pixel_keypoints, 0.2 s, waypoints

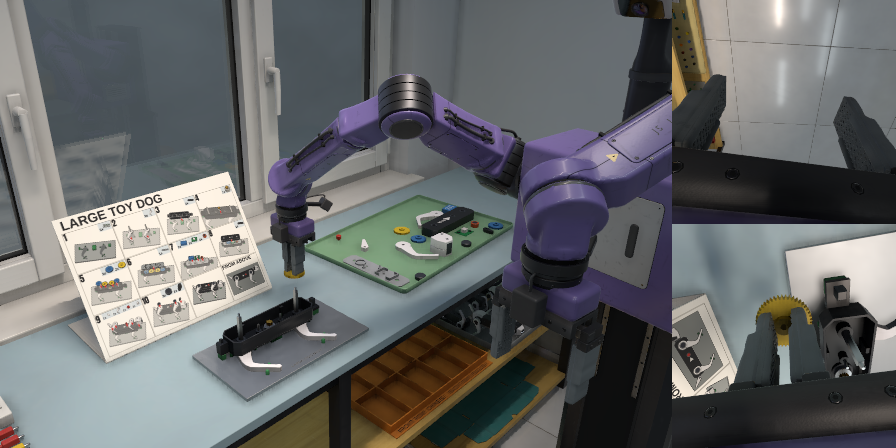R -94 96 1353, 1 91 41, 72 28 -64, 15. L 237 168 709, 1 91 41, 60 32 -73, 94. Base. Camera 1461, -1 -91 -41

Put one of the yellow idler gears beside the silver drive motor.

R437511440437585438444591445 L712577500 B500500500
